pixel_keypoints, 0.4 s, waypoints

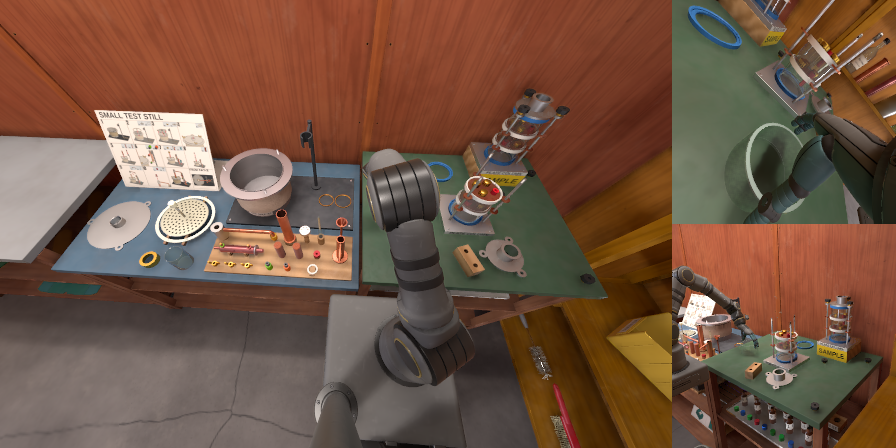R 220 -41 765, 1 54 84, 99 13 -10, 81, tips 12 -27 93, 18 105 94, 4 101 98. Base. Camera 666, 0 -54 -84

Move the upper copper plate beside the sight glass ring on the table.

R574440482549474484579479485t501503502i500498501m500501500 B500500500
